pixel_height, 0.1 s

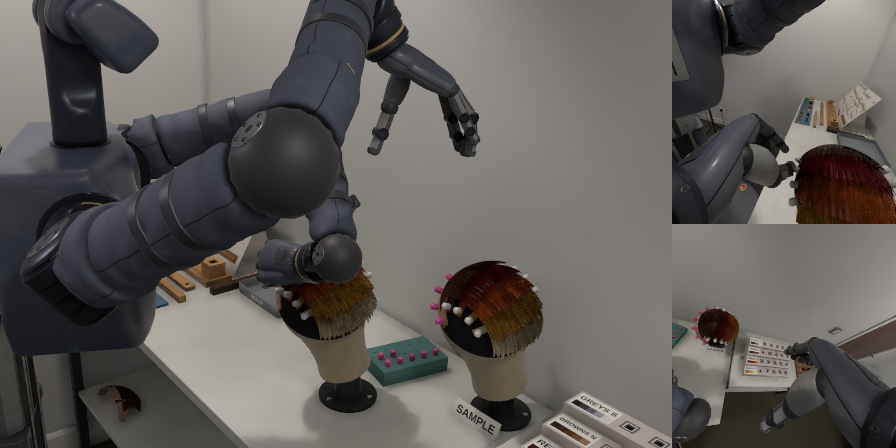R 115 230 896, 0 100 0, 98 0 21, 96, tips 15 -12 123, 21 106 124, 4 106 125, -13 107 122, -28 104 102. L -70 525 1130, 4 70 71, 94 21 -27, 6, tips 15 -32 124, 15 -62 125, 6 -44 74, -10 -40 66, -21 -39 59. Base. Camera 849, 1 36 93, 100 -3 0

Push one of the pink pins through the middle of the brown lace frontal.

R418144618 L296268331499482494499t500500500i500501500m500500500r500500500l500500500 B500500500
